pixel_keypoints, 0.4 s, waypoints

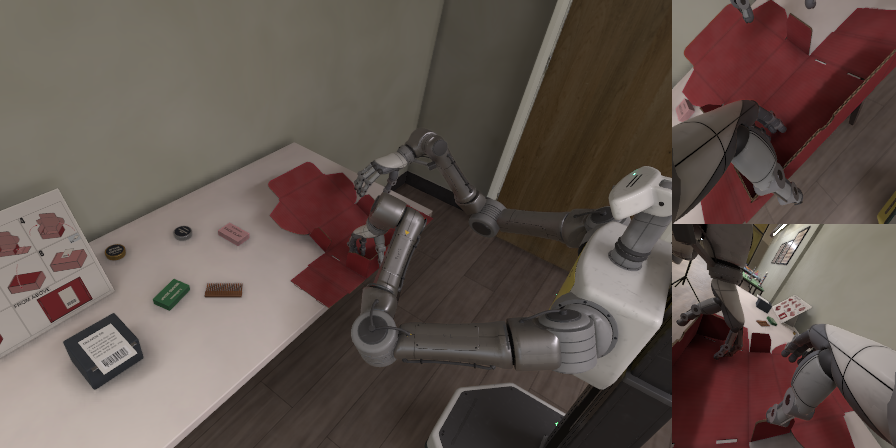R 120 -98 1477, -41 82 41, -79 -9 -61, 83, tips 11 2 134, 24 101 135, 7 100 135, -11 102 131. L 107 105 1383, 11 89 45, 58 31 -75, 95, tips 10 3 134, 25 -103 136, 6 -113 132, -11 -100 131. Base. Camera 1748, 9 -78 -62

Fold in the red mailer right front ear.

R582416487574468483553462486t500500499m500499500r500500500 L530503508546565505525548502t499499500i500500500m501506503r500499500 B500500500
